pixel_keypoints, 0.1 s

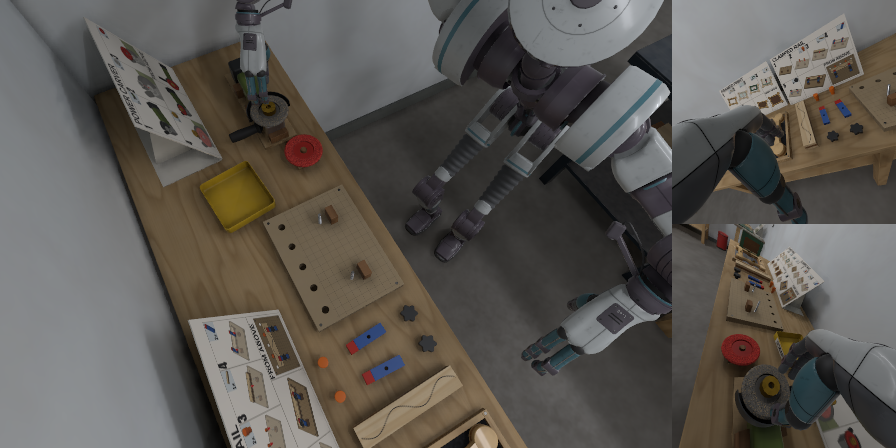R -208 -385 1081, -1 41 91, -7 91 -41, 53, tips 22 21 153, 34 94 154, 9 95 155. L 419 206 729, -1 39 92, 72 -63 28, 119, tips 21 14 152, 30 -130 154, 6 -130 154. Base. Camera 1868, 1 -39 -92

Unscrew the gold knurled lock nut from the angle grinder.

R421254507431288508426320504t500500500i500500500 L755644500 B500500500
